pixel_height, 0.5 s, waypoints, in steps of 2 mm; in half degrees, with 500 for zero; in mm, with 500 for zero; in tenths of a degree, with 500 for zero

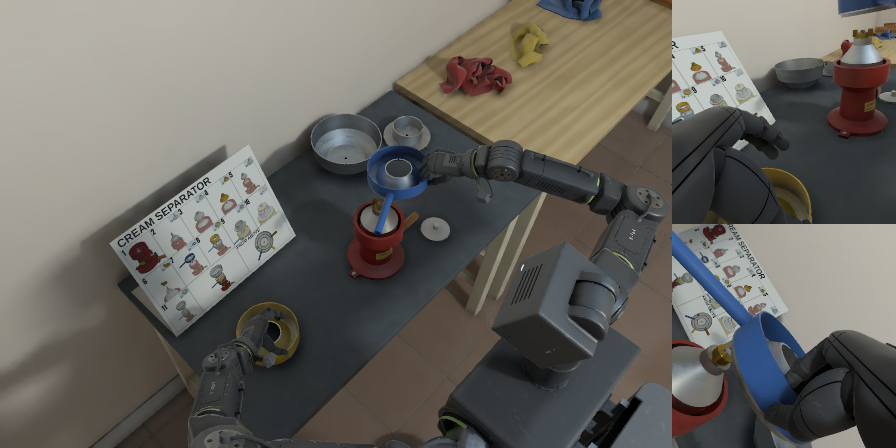R 215 1039 909, -28 92 26, -91 -35 24, 0, tips 13 34 104, 17 45 105, 4 44 104, -11 46 102, -23 53 91. L -121 1171 580, 56 79 24, 17 17 -97, 66, tips 13 0 104, 20 -79 105, 5 -79 105, -8 -34 56, -18 -32 50. Base. Camera 2117, 0 80 60, 100 0 0

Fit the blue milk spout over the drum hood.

R410197526501496501500t501522490i500487494m500495498r501496498l500500500 L280333473500500500499t499499500i500500500m500499500r500500500l500500500 B500500500
